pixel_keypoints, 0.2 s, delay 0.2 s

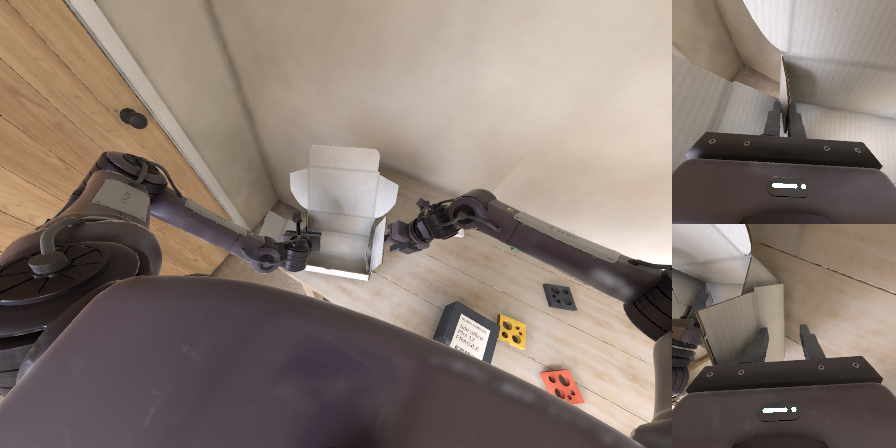R 156 68 694, -44 35 83, 89 32 34, 44. L -99 25 779, 3 -28 96, 100 7 -1, 9. Base. Camera 1499, 0 -51 -86

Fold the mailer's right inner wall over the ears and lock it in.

R577514497542527501556535496 L465529502474510501469510501 B500500500
